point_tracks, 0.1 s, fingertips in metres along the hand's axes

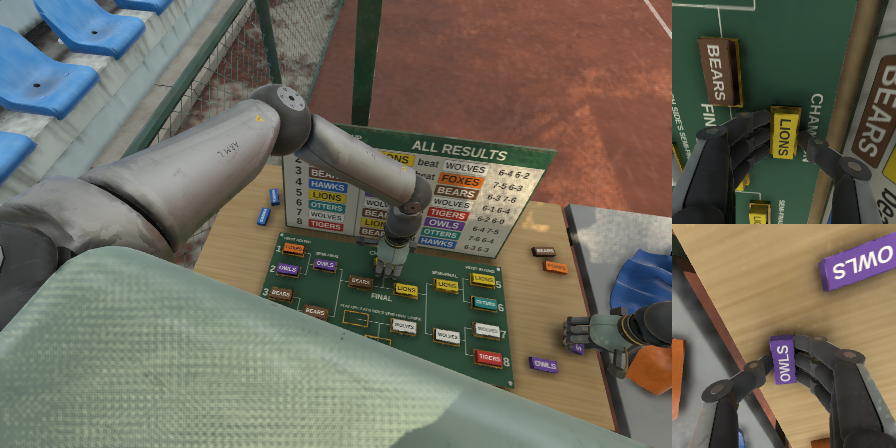R 611 294 724, 0 50 87, -91 -36 20, 21, tips 0 -20 145, 23 19 147, 0 19 146, -23 19 146. L 143 111 817, 0 52 85, 20 -84 51, 30, tips 0 24 145, 23 -24 146, 0 -24 147, -23 -24 147. Base. Head 20 60. Camera 798, 0 -49 -87
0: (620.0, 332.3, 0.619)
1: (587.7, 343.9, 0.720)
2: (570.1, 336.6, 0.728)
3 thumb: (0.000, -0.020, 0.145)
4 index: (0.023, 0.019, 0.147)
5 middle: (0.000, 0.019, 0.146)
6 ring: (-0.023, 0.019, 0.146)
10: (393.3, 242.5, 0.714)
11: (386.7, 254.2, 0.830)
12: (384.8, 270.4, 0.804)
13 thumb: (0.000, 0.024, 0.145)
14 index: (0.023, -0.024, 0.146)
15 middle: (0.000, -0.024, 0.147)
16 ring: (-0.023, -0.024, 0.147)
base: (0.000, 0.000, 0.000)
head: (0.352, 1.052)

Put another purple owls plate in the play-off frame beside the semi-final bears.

0: (628.2, 330.7, 0.602)
1: (590.5, 341.4, 0.703)
2: (579.0, 336.8, 0.709)
3 thumb: (0.000, 0.003, 0.134)
4 index: (0.023, 0.006, 0.142)
5 middle: (0.000, 0.006, 0.142)
6 ring: (-0.023, 0.006, 0.142)
10: (394.5, 239.0, 0.697)
11: (387.7, 250.4, 0.814)
12: (385.6, 268.9, 0.785)
13 thumb: (0.000, 0.027, 0.145)
14 index: (0.023, -0.027, 0.146)
15 middle: (0.000, -0.026, 0.147)
16 ring: (-0.023, -0.026, 0.147)
head: (0.350, 1.050)
